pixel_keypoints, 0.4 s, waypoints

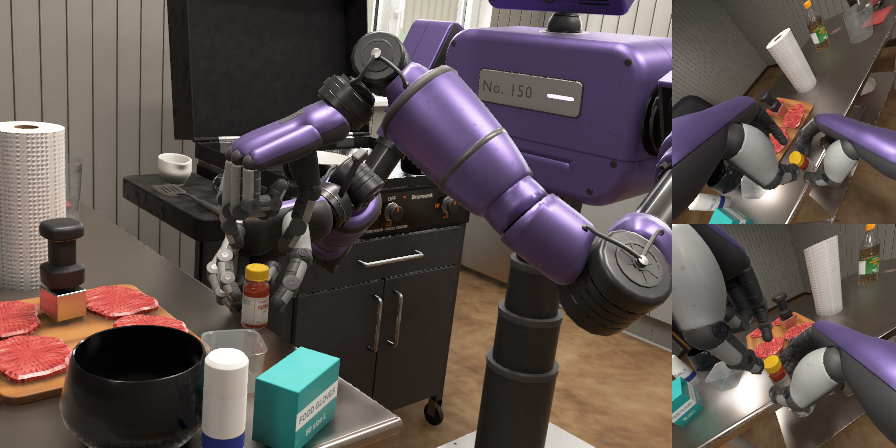R -132 121 1228, -7 77 -63, -100 -9 1, 45, tips 27 46 217, 41 118 219, 11 117 219, -17 70 115, -37 68 104. L -120 22 1193, -13 96 26, 98 9 17, 31, tips 27 -42 217, 27 -123 219, 11 -76 130, -17 -70 116, -37 -69 104. Camera 462, 8 -96 -27

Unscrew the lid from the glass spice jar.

R430523500433608500409605500t501511499i500491501m500491499r500500498l501500499 L428424502440533503406530503t500500500i500501500m500499500r500500500l500500499
